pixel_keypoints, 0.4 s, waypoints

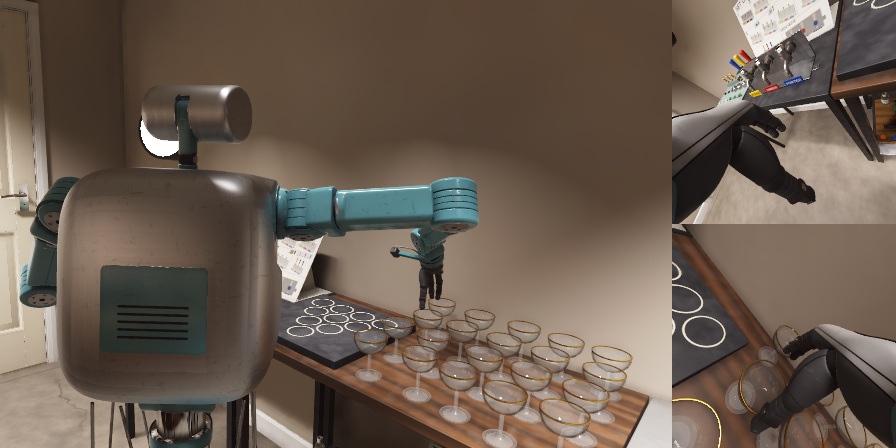R 258 211 1294, -5 99 16, 47 -12 88, 96, tips 15 -10 124, 21 103 125, 4 103 126. L -445 237 1291, -4 99 16, 3 16 -99, 88, tips 15 5 124, 21 -98 125, 4 -98 125. Base. Camera 555, 4 -99 -16

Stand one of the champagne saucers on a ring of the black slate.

R594560502584631502597614502t500500500i500500500m500500500 L340563500t500500500i500500500m500500500 B500500500
